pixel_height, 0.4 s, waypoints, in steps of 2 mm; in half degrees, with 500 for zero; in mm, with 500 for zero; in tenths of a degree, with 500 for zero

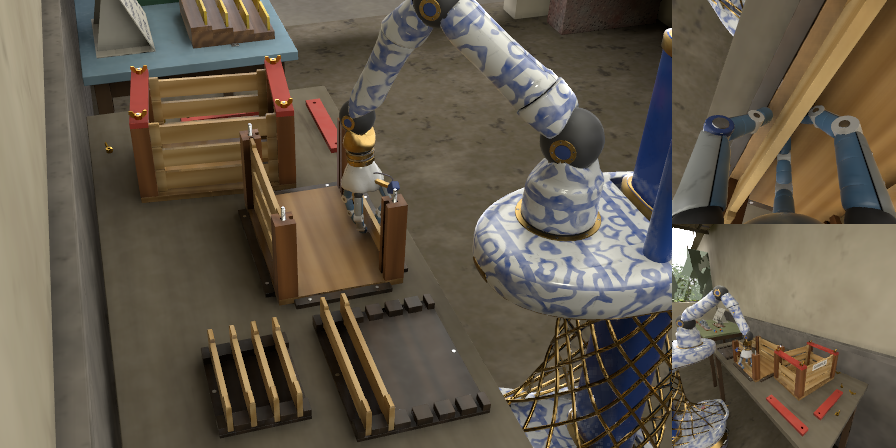R 65 1140 1555, 8 99 -8, -96 6 -27, 32, tips 0 -23 147, 20 12 146, -22 13 147. Base. Camera 1953, 0 59 80, 100 0 0

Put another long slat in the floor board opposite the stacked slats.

R361207432498501499505t500497500i502501500m499501501 B500501500
